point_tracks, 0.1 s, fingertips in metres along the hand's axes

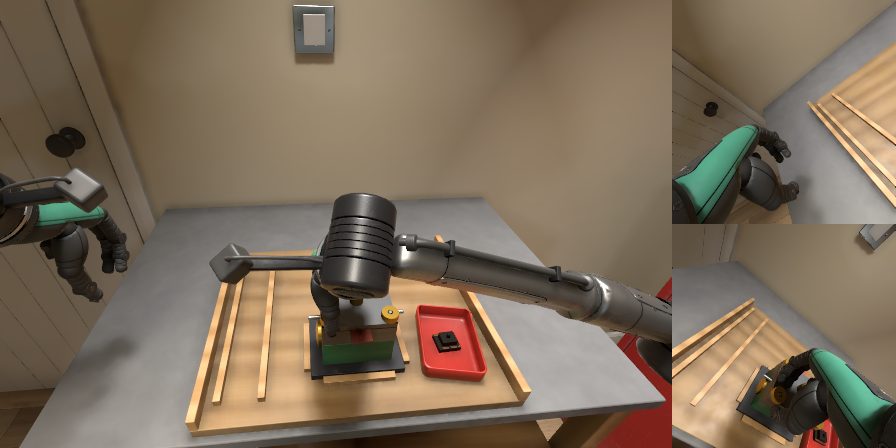R -9 119 441, -1 82 57, -10 -56 82, 31, tips 14 23 124, 24 70 125, 6 70 125, -9 40 64, -22 40 56. L -295 67 420, -1 82 57, 10 57 -82, 35, tips 15 -22 125, 24 -72 126, 7 -72 126, -10 -41 66, -21 -39 59. Base. Camera 484, 1 -82 -57
0: (327.7, 240.8, 0.373)
1: (329.6, 328.0, 0.420)
2: (326.5, 297.7, 0.462)
3 thumb: (0.014, 0.023, 0.124)
4 index: (0.024, 0.070, 0.125)
5 middle: (0.006, 0.070, 0.125)
6 ring: (-0.009, 0.040, 0.064)
7 little: (-0.022, 0.040, 0.056)
10: (59.0, 193.7, 0.352)
11: (92.0, 292.0, 0.397)
12: (112.7, 261.7, 0.442)
13 thumb: (0.015, -0.022, 0.125)
14 index: (0.024, -0.072, 0.126)
15 middle: (0.007, -0.072, 0.126)
16 ring: (-0.010, -0.041, 0.066)
17 little: (-0.021, -0.039, 0.059)
base: (0.000, 0.000, 0.000)

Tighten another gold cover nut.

0: (330.0, 224.3, 0.363)
1: (332.0, 315.5, 0.410)
2: (327.9, 285.8, 0.452)
4 index: (0.024, 0.069, 0.125)
5 middle: (0.006, 0.069, 0.125)
6 ring: (-0.009, 0.040, 0.066)
7 little: (-0.021, 0.039, 0.059)
10: (58.9, 193.6, 0.352)
11: (91.9, 292.0, 0.397)
12: (112.7, 261.7, 0.442)
14 index: (0.023, -0.072, 0.126)
17 little: (-0.021, -0.040, 0.059)
